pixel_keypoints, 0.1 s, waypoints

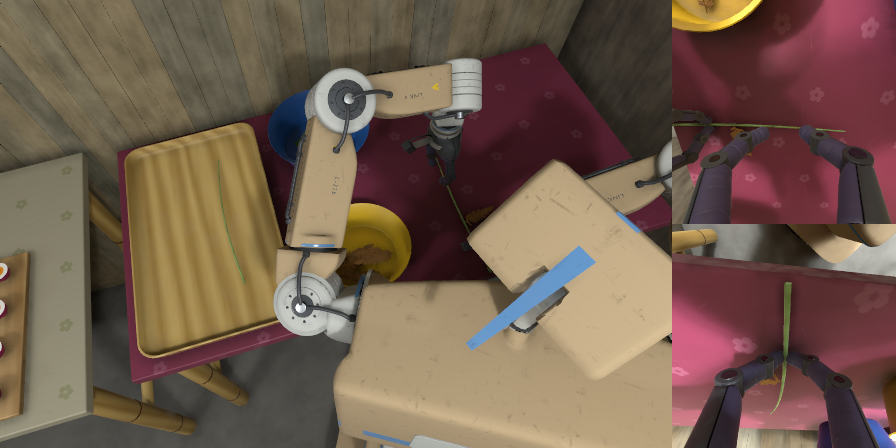R 312 38 1023, -9 9 99, -94 31 -11, 0, tips 0 -7 146, 0 9 146. L 223 -118 1005, 9 45 89, -35 -82 45, 32, tips 0 25 146, 0 -24 147. Base. Camera 949, -6 -48 -88

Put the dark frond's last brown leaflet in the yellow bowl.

R661519500t500506497i500490496 L634401500621439498631462499t500499500i500501500 B500500500
